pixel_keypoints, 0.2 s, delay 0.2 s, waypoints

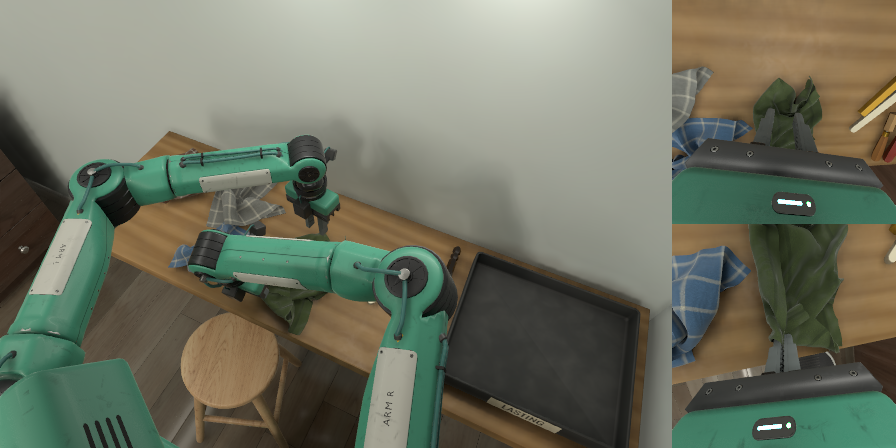R -161 145 987, 26 43 86, 89 24 -39, 3. L -44 3 1043, 6 61 79, 80 45 -40, 28. Base. Camera 927, 0 -60 -80

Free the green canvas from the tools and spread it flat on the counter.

R400570500421598499428600501 L472455507487510511468502503 B500499500
